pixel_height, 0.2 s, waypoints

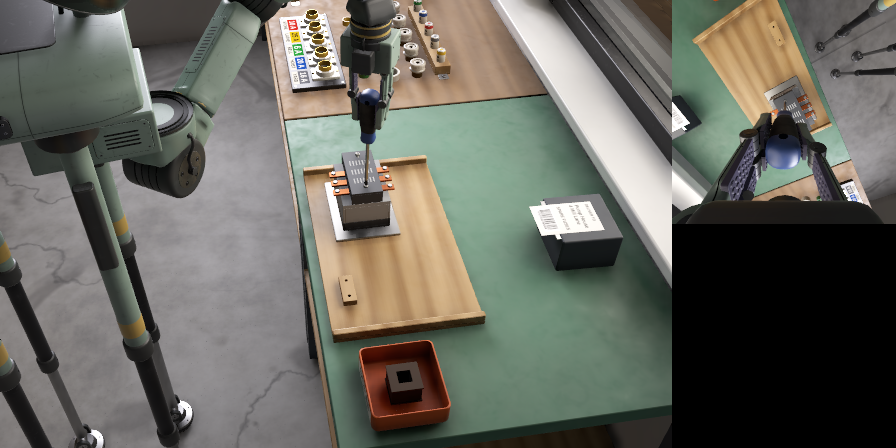R 45 739 1049, 0 100 0, -94 0 34, 31. Base. Camera 1012, -1 69 72, 100 1 0

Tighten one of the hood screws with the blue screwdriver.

R368112270500555500491
